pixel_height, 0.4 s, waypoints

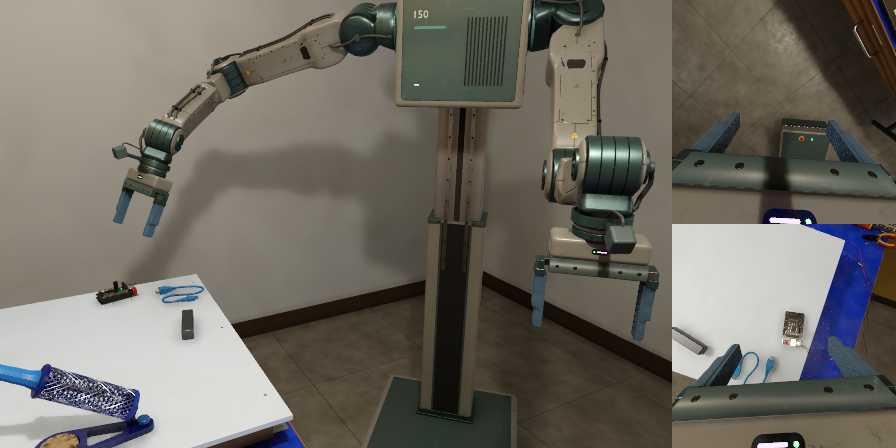R -459 352 1148, -33 89 -30, -77 -7 63, 110. L 327 332 632, 0 100 0, -95 0 31, 110. Camera 524, 0 29 96, 100 1 0

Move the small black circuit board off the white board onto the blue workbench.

R126258087468521520500 L586321192500500500500
